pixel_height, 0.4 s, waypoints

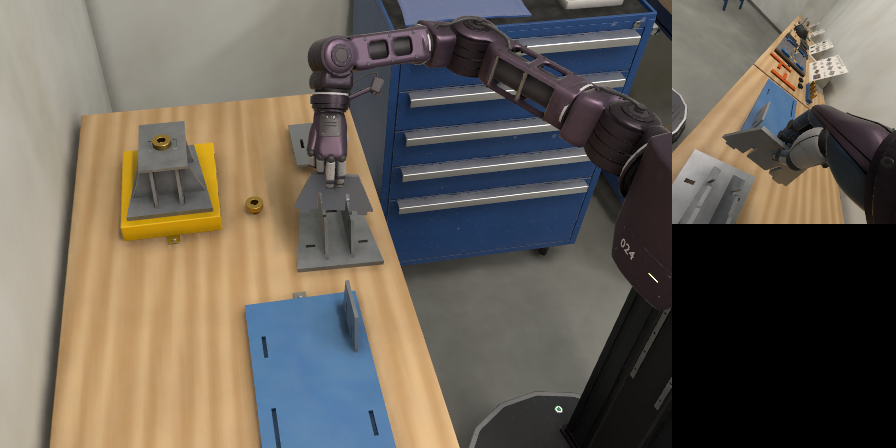R 11 829 927, -2 100 -3, -2 -3 -100, 1, tips 12 34 104, 19 47 105, 4 47 105, -9 35 47, -18 35 43. Base. Camera 1041, 1 71 70, 100 -2 0

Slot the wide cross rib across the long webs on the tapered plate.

R339178175501481500499t502520491i498489495m500491495r501499501l501499501 B500500500
